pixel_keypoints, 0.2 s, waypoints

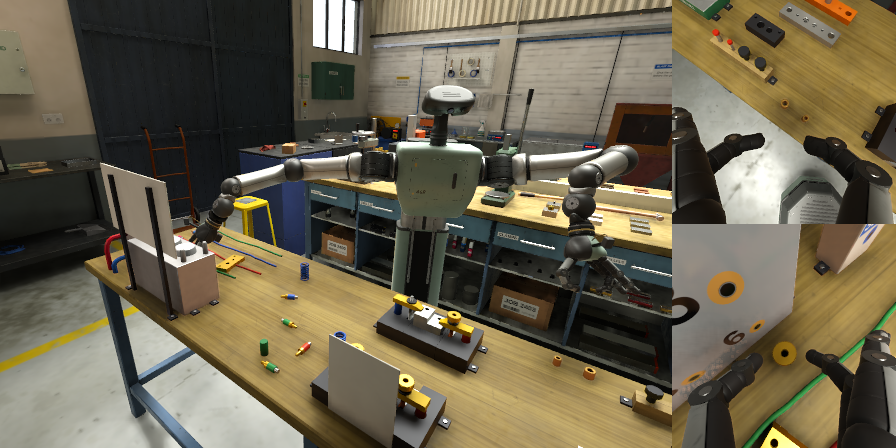R -558 124 1335, -58 80 16, -26 -36 89, 49, tips 0 -34 145, 23 94 136, 0 33 147, -23 101 131. L 651 177 892, -6 97 -24, -100 -4 7, 39, tips 0 30 129, 23 -101 131, 0 -28 131, -23 -103 129. Base. Camera 655, 2 -94 -35

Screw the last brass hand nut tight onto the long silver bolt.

R372511502355555498357541506t500499500i500505496r500502498 L744533500735600501763602500t500501500i500497497m500500500r500500500 B500500500
